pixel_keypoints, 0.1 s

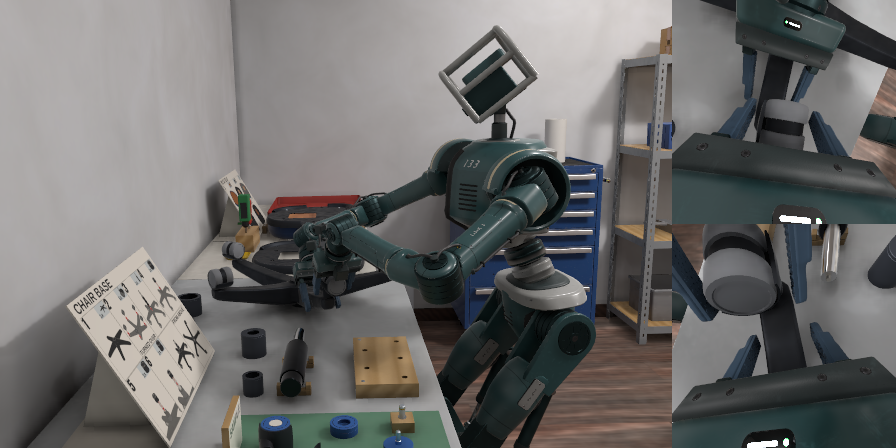R -34 209 1614, 22 84 -50, -95 7 -30, 70. L -9 159 1578, -11 70 71, 95 -14 29, 74. Base. Camera 1326, -3 -98 -20

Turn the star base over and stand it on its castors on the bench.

R477559501502617501469622501 L501545500513587500478596500 B500500500
